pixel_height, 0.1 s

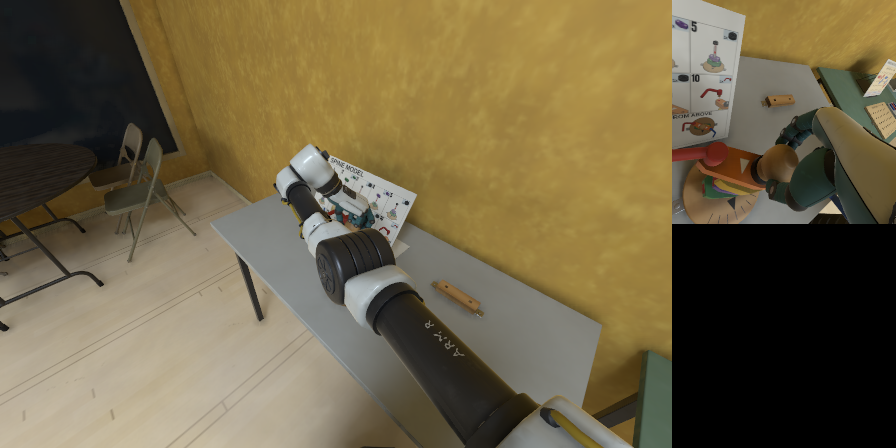R 49 463 568, 1 100 1, 100 -1 -7, 38, tips 14 20 124, 24 73 125, 7 73 125, -10 43 56, -22 42 51. Base. Camera 721, 0 63 78, 100 0 0

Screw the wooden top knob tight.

R352226257499493501498t500499500i500500500m500500500r500500500l501500500 B500500500
